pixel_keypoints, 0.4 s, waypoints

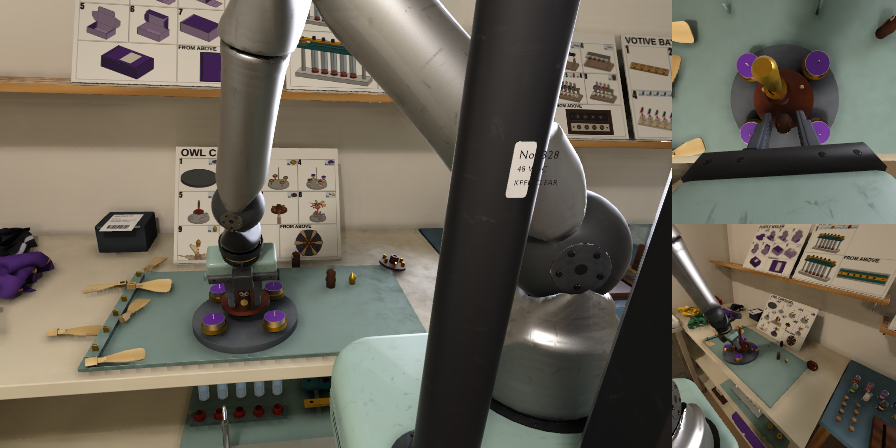R -167 136 776, -11 73 68, 98 -4 20, 34. Camera 1295, 4 -93 -36

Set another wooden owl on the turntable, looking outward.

R410513465399586472430584467
